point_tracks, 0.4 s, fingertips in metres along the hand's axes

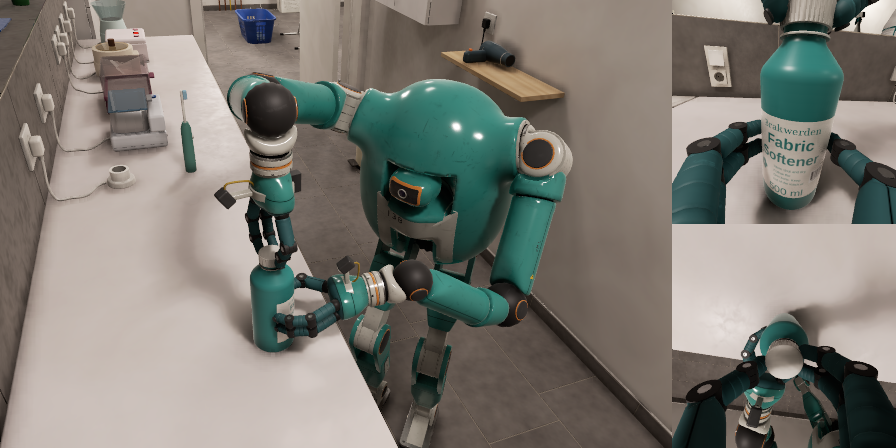R -99 44 814, -5 83 55, -54 -49 69, 29, tips 0 -24 145, 12 23 146, -12 21 146. L -92 144 871, -97 19 -16, -25 -55 80, 62, tips 0 52 145, 12 -28 147, -12 -28 147. Camera 686, 4 -83 -56
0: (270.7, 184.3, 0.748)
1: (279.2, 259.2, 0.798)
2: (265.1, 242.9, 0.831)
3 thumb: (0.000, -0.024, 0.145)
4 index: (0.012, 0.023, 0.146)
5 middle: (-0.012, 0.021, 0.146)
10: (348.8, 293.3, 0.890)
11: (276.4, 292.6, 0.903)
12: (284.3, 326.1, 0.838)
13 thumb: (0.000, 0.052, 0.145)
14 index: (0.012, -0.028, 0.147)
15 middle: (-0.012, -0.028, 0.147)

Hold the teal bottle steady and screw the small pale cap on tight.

0: (270.9, 185.8, 0.746)
1: (269.7, 259.0, 0.798)
2: (275.2, 246.2, 0.826)
3 thumb: (0.000, 0.004, 0.132)
4 index: (0.012, -0.002, 0.135)
5 middle: (-0.012, -0.001, 0.137)
10: (348.3, 293.5, 0.891)
11: (276.7, 295.9, 0.898)
12: (283.2, 323.2, 0.844)
13 thumb: (0.000, 0.014, 0.139)
14 index: (0.012, 0.001, 0.137)
15 middle: (-0.012, 0.001, 0.137)
